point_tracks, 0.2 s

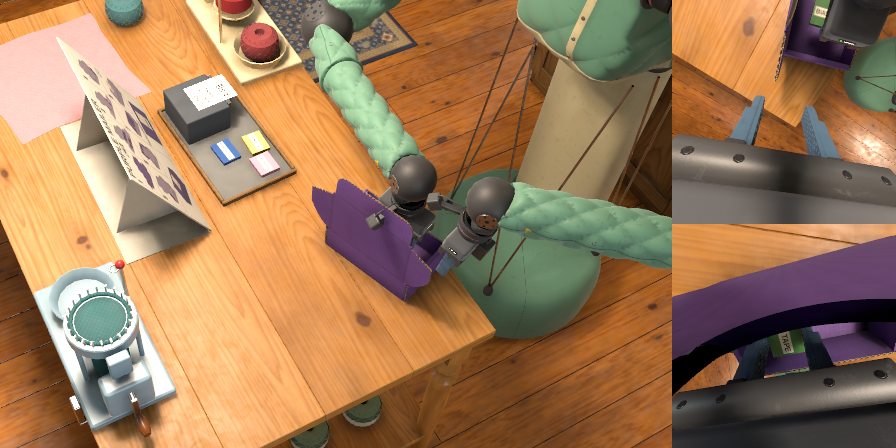R 132 34 1902, -7 57 82, -76 -56 33, 38. L 216 68 1729, -22 49 84, 64 -57 51, 45. Base. Camera 1641, 6 -58 -81
0: (406.5, 205.2, 1.804)
1: (410.1, 247.6, 1.892)
2: (388.1, 231.7, 1.912)
10: (472.8, 227.7, 1.628)
11: (460.3, 248.9, 1.745)
12: (440.3, 269.5, 1.712)
base: (0.000, 0.000, 0.000)

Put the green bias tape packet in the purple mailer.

0: (405.7, 219.6, 1.839)
1: (407.4, 259.4, 1.928)
2: (389.5, 246.5, 1.944)
10: (472.3, 227.0, 1.628)
11: (459.9, 248.4, 1.746)
12: (439.9, 268.9, 1.713)
base: (0.000, 0.000, 0.001)
